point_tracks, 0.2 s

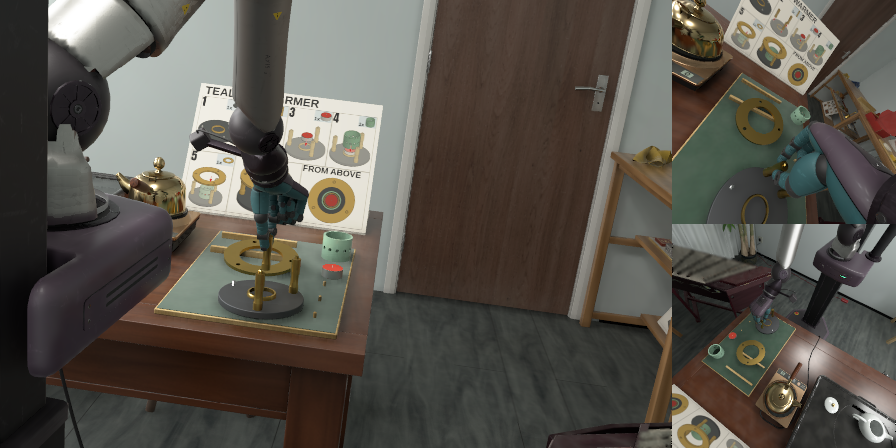R -110 24 1252, -9 94 33, 31 -29 91, 3, tips 15 33 125, 16 57 126, 6 45 63, -10 43 56, -22 42 50. Camera 1271, 11 -95 -28
0: (272.3, 166.9, 1.212)
1: (264.7, 240.2, 1.241)
2: (270.2, 235.9, 1.262)
3: (0.015, 0.033, 0.125)
4: (0.016, 0.057, 0.126)
5: (0.006, 0.045, 0.063)
6: (-0.010, 0.043, 0.056)
7: (-0.022, 0.042, 0.050)

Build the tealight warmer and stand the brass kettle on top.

0: (253.3, 167.0, 1.196)
1: (246.7, 241.0, 1.226)
2: (250.1, 236.9, 1.244)
3: (0.016, 0.045, 0.120)
4: (0.018, 0.044, 0.121)
